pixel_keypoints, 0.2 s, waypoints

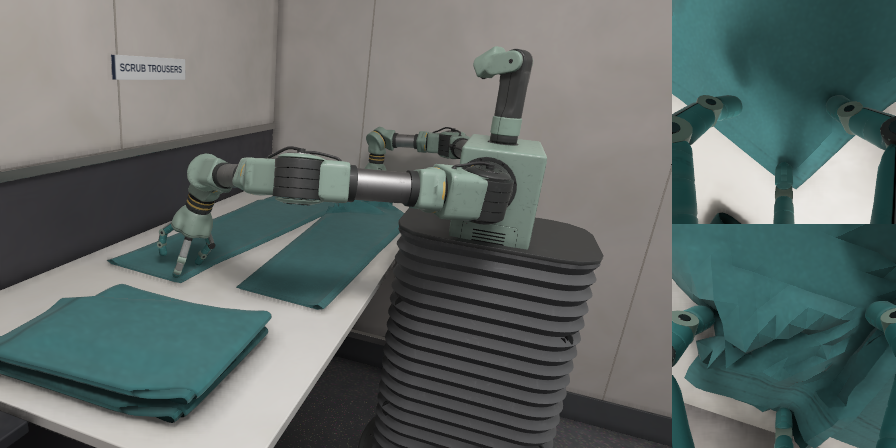R 142 -93 1913, -8 95 30, -94 -17 30, 137, tips 0 -71 146, 69 40 144, -69 39 144. L -373 88 1176, -40 83 39, 72 2 69, 80, tips 0 48 147, 41 -24 147, -42 -24 146. Base. Camera 1299, 8 -95 -31

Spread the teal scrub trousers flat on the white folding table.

R538419500545466506525462495t500531501i458475503m542476503 L359491500364552502322554498t500500500i500500500m499500500 B500500500
